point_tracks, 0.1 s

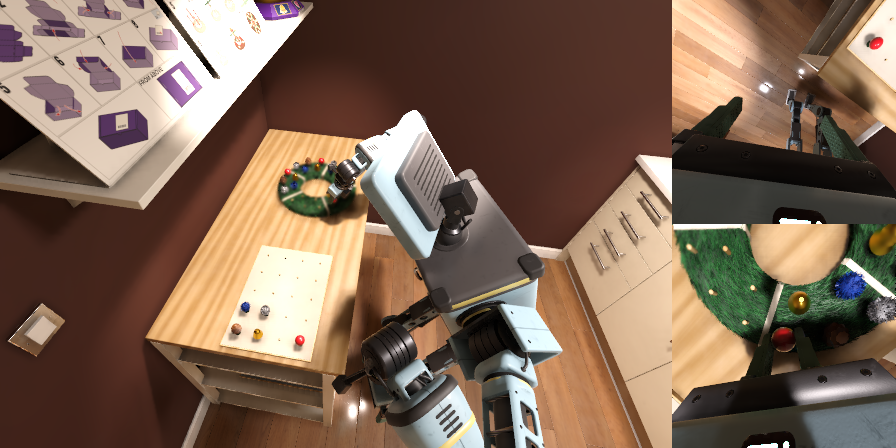R -11 -110 1391, -27 45 85, 65 -56 51, 29. L 82 352 677, -3 68 73, -18 -73 66, 110. Base. Camera 1837, 3 -68 -73
0: (340.4, 183.0, 1.290)
1: (328.9, 201.1, 1.379)
2: (336.2, 195.3, 1.404)
10: (380.6, 366.8, 0.589)
11: (365.5, 355.4, 0.720)
12: (381.1, 420.1, 0.633)
base: (0.000, 0.000, 0.000)

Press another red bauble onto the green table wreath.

0: (340.1, 185.5, 1.300)
1: (331.0, 201.6, 1.397)
2: (333.9, 199.2, 1.407)
10: (380.5, 366.7, 0.589)
11: (365.4, 355.4, 0.720)
12: (381.0, 420.1, 0.634)
